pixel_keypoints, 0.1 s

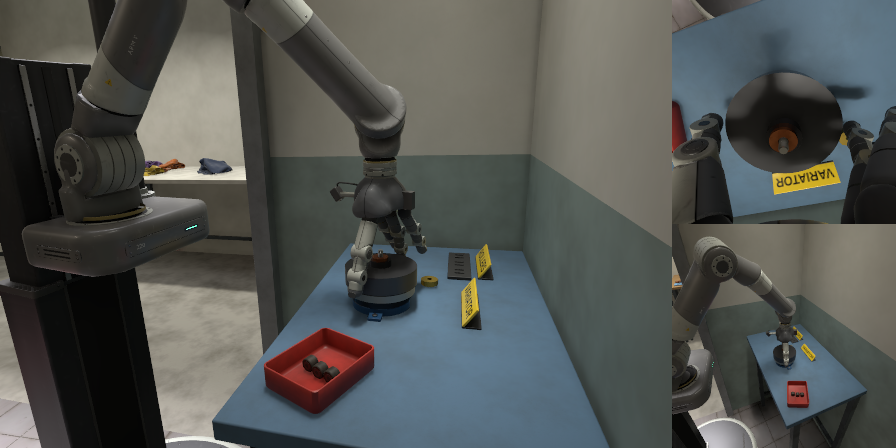R 85 83 791, 4 96 26, 56 -24 79, 152, tips 0 -91 176, 30 122 160, 0 90 178, -30 121 160. Base. Camera 361, -4 -96 -26

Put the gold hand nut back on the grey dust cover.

R543470499t500498499i500503498m500500500r500503497 B500500500
